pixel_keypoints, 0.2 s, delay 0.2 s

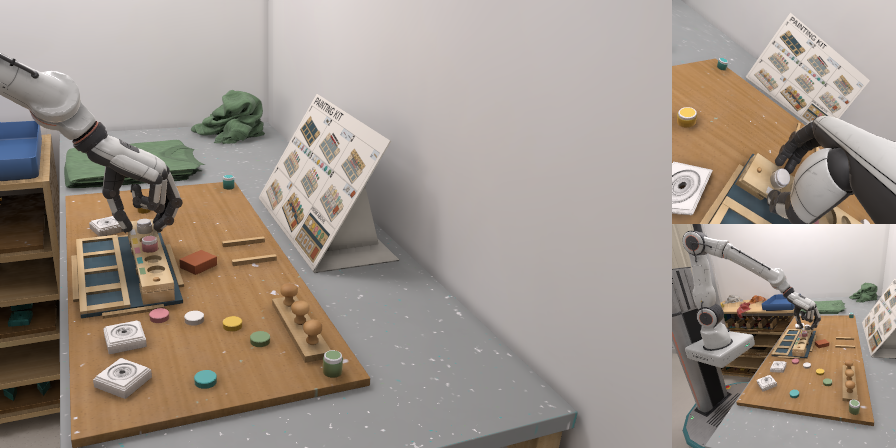R -390 -5 1325, -4 92 40, 94 -11 34, 39, tips 21 36 176, 34 98 178, 9 96 178, -14 58 87, -31 57 77. Base. Camera 1416, 4 -92 -40

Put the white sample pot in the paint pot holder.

R301392499293478500320475498t500500500i500499500m500501500r500498505l500499505 B500500500
